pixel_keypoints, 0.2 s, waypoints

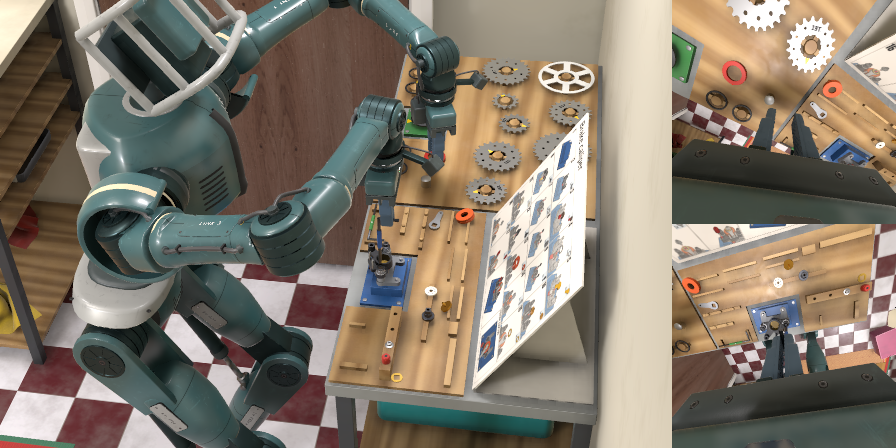R 86 -13 1865, 8 73 68, -17 68 -71, 4. L 188 -138 2106, 4 74 67, 16 65 -74, 24. Base. Camera 1428, -5 -74 -67

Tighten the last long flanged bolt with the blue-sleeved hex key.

R547408502551481503549499501 L599311500
